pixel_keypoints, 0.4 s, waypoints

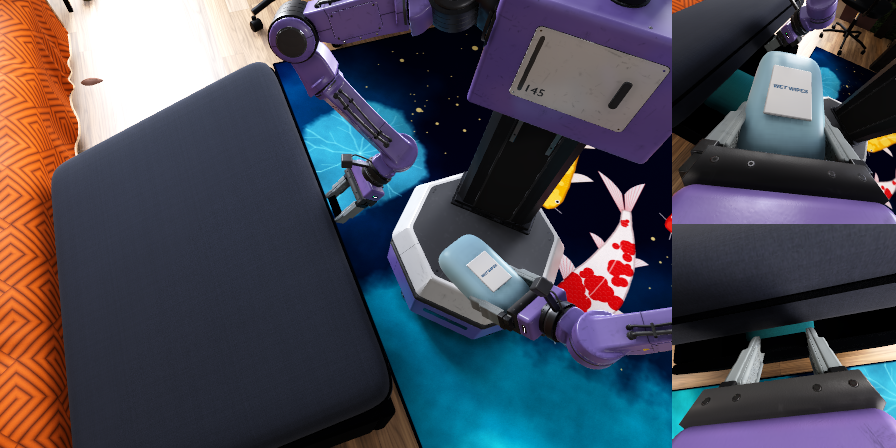R 3 -42 1224, -65 54 54, -32 -83 45, 60. L 301 121 964, -52 -29 81, 78 -54 31, 88. Camera 1592, 2 -48 -88

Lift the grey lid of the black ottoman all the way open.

R535428501505489502496455498 L719625466680561468644607470
